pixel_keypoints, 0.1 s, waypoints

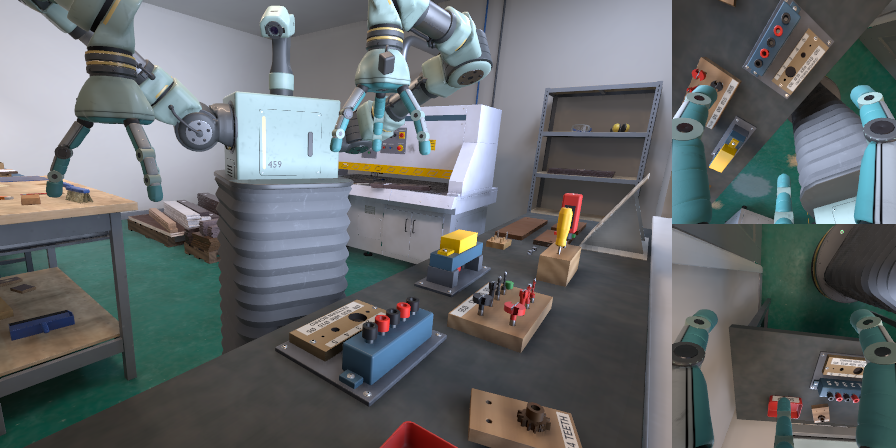R -311 -55 533, -3 97 22, 90 -7 44, 142, tips 0 -82 147, 71 41 147, -71 41 147. L 74 -136 627, -3 97 22, -90 7 -44, 142, tips 0 82 147, 71 -41 147, -71 -41 147. Base. Camera 345, 3 -98 -22

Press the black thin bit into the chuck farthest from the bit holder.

R279315498220445498348440498 L546272499500380499579384499 B500500500
